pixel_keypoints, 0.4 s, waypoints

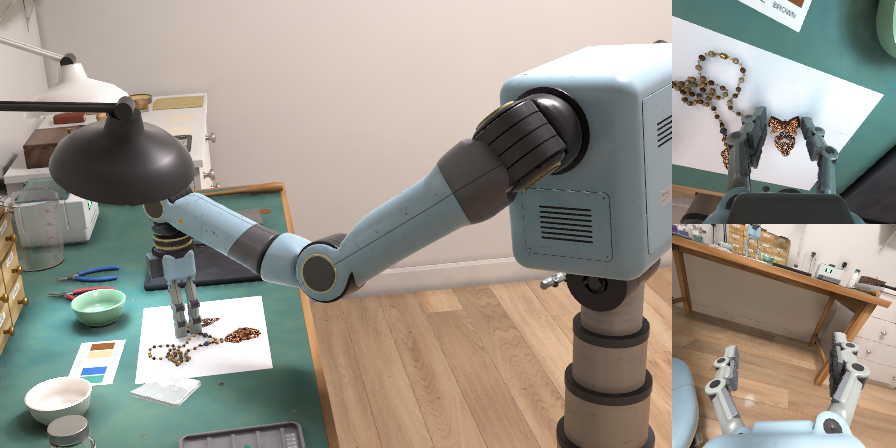R 414 90 2027, -97 18 -13, -22 -59 78, 104. L -266 175 1653, 6 93 35, -41 -30 86, 46. Camera 1497, -6 -93 -35

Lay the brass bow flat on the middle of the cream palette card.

R743545500 L340551499343635498352656501
